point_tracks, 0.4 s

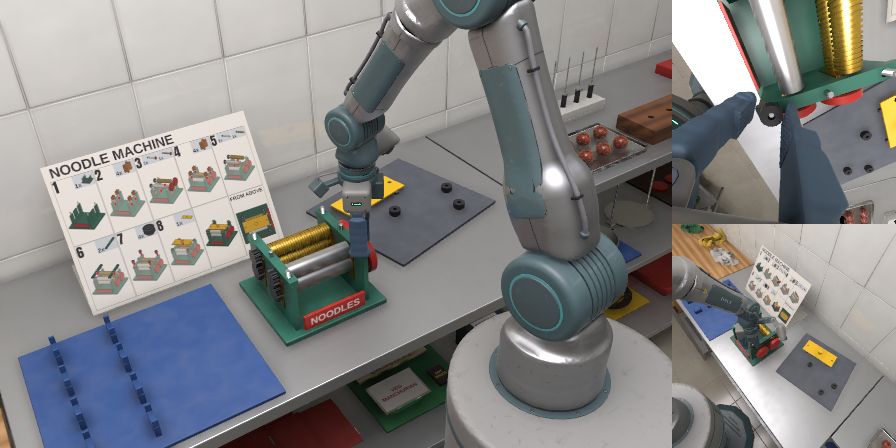R 46 23 1333, 6 76 64, 7 -64 76, 34. Base. Camera 928, -5 -82 -57
0: (357.0, 183.8, 1.256)
1: (359.1, 245.3, 1.313)
2: (360.3, 226.1, 1.354)
base: (0.000, 0.000, 0.000)

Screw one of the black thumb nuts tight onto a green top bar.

0: (355.2, 184.7, 1.255)
1: (364.3, 244.2, 1.315)
2: (342.4, 231.2, 1.344)
